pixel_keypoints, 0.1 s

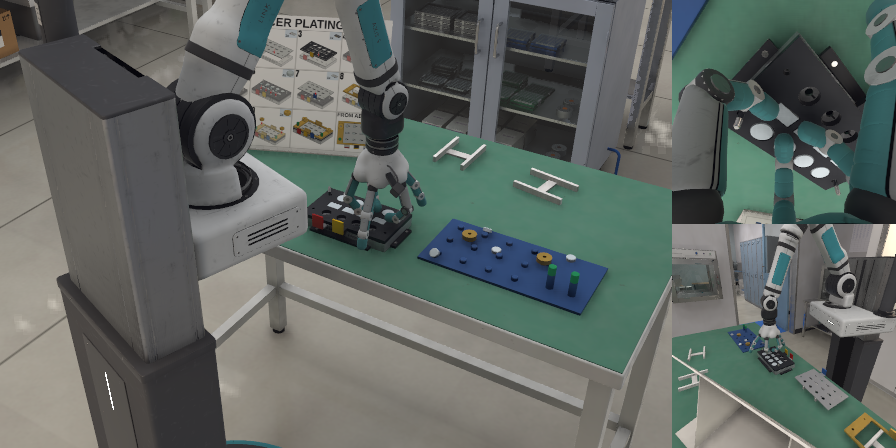R 85 -14 1603, 1 83 56, -76 -36 54, 25, tips 0 -21 133, 94 -30 143, 12 17 133, -12 17 133, -93 -31 143. Base. Camera 919, -1 -83 -56

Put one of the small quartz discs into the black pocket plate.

R559397489568487488546473490t500497500i513496491m502503500r498503500l487496492
